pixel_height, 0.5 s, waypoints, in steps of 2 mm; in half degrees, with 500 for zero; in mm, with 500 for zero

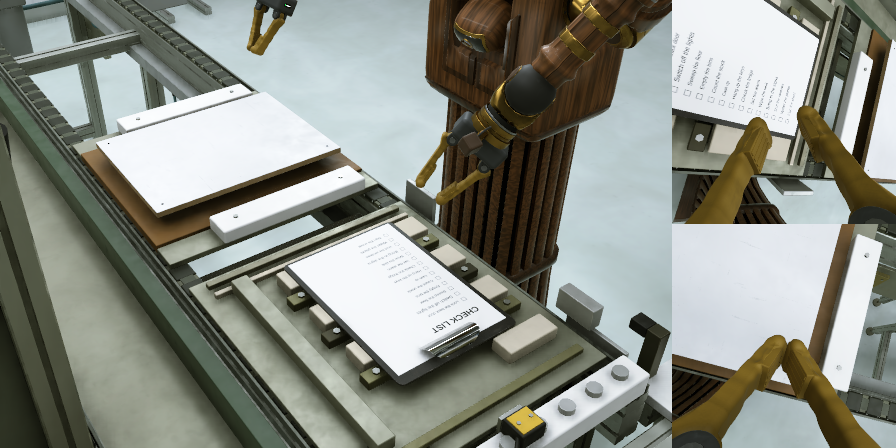R -167 676 1539, -40 86 -32, -61 1 79, 0. L 154 681 1024, -61 80 -1, -76 -58 29, 26. Camera 1784, 0 59 80, 100 0 0

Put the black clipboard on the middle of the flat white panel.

R244067517480497527500 L424234517512459540500
